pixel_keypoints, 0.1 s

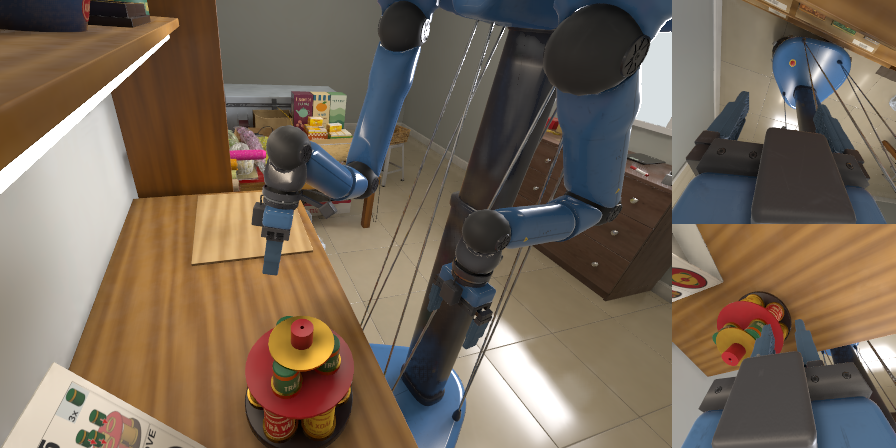R -124 75 650, -20 91 36, -8 -38 92, 32. L 237 201 687, -8 85 53, -45 -50 74, 94. Base. Camera 645, 8 -85 -53

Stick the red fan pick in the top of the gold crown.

R444453567434543562433527556 L630578500 B500500500
